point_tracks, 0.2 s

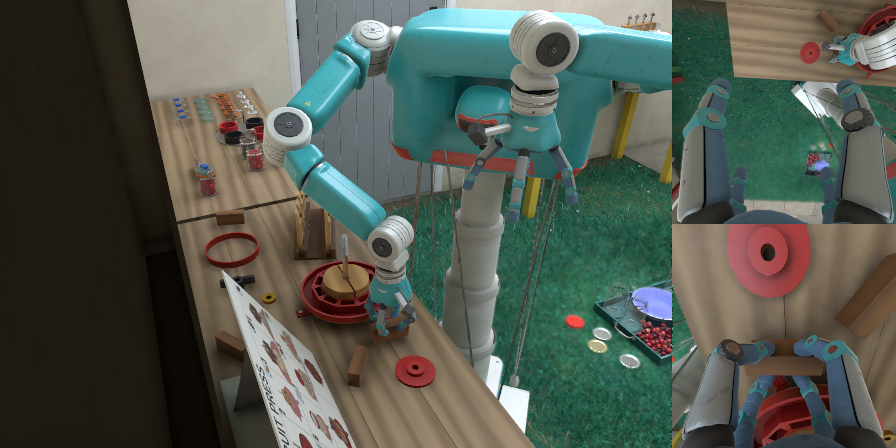R 112 208 1157, 4 85 53, -89 -21 41, 31, tips 0 -22 122, 23 0 122, 0 22 122, -23 0 122. L 269 -50 818, 3 84 53, -93 -17 32, 126, tips 0 73 123, 73 0 123, 0 -73 123, -73 0 123. Base. Camera 1664, -3 -85 -53
0: (389.3, 277.0, 1.093)
1: (400.2, 326.4, 1.147)
2: (377.3, 319.3, 1.168)
3: (0.000, -0.022, 0.122)
4: (0.023, 0.000, 0.122)
5: (0.000, 0.022, 0.122)
6: (-0.023, 0.000, 0.122)
10: (530.3, 111.8, 0.754)
11: (467.6, 182.3, 0.841)
12: (570.8, 196.8, 0.794)
13: (0.000, 0.073, 0.123)
14: (0.073, 0.000, 0.123)
15: (0.000, -0.073, 0.123)
16: (-0.073, 0.000, 0.123)
base: (0.000, 0.000, 0.000)

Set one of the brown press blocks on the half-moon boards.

0: (386.6, 259.2, 1.077)
1: (393.6, 308.2, 1.136)
2: (377.0, 303.1, 1.151)
3: (0.000, -0.011, 0.116)
4: (0.007, 0.000, 0.114)
5: (0.000, 0.006, 0.114)
6: (-0.005, 0.000, 0.114)
10: (530.2, 111.7, 0.754)
11: (467.6, 182.2, 0.841)
12: (570.7, 196.7, 0.795)
